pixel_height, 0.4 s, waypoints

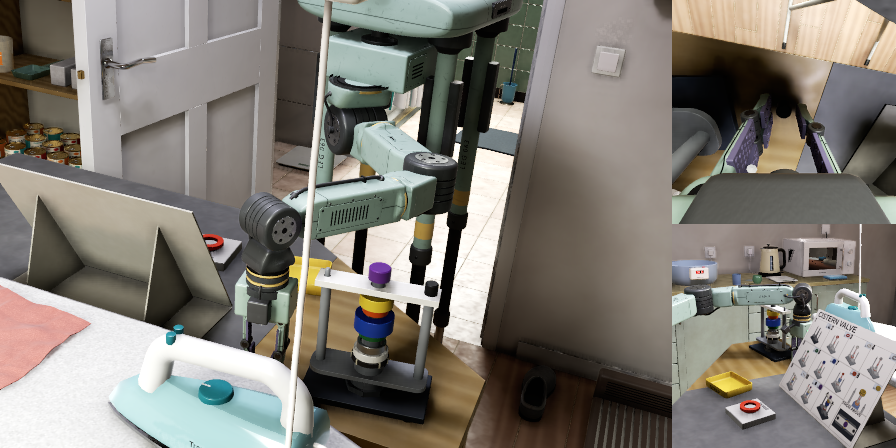R -55 736 1023, 0 100 0, -98 0 22, 31. Camera 760, 3 43 90, 100 -8 0

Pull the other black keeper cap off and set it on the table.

R269282169500500500500
